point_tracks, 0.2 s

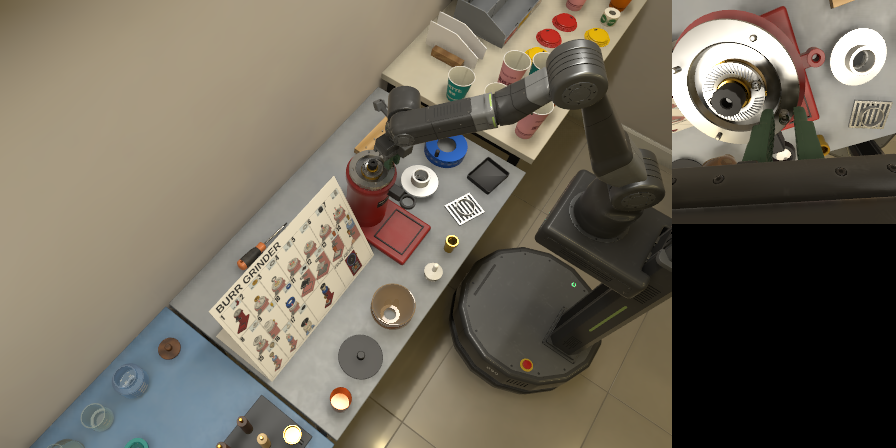R 150 -167 1430, -4 47 88, 79 -53 31, 18. Base. Camera 1450, 3 -47 -88
0: (397.1, 133.3, 1.324)
1: (385.5, 164.5, 1.424)
2: (396.2, 157.5, 1.436)
base: (0.000, 0.000, 0.000)

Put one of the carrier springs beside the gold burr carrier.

0: (397.6, 132.3, 1.321)
1: (384.9, 164.3, 1.419)
2: (397.7, 156.1, 1.434)
